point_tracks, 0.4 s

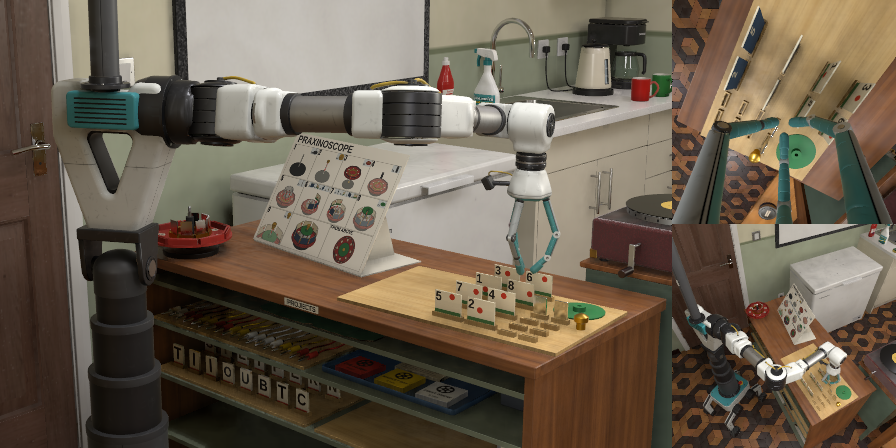R 378 87 2147, -1 97 26, 65 -19 74, 18, tips 0 -16 199, 13 8 199, -13 8 199. Base. Camera 1543, 0 -97 -25
0: (527.4, 208.1, 2.116)
1: (519.3, 268.5, 2.133)
2: (529.1, 264.3, 2.161)
3: (0.000, -0.016, 0.199)
4: (0.013, 0.008, 0.199)
5: (-0.013, 0.008, 0.199)
base: (0.000, 0.000, 0.000)

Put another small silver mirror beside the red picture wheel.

0: (543.7, 229.1, 2.104)
1: (536.2, 289.8, 2.119)
2: (545.7, 285.4, 2.147)
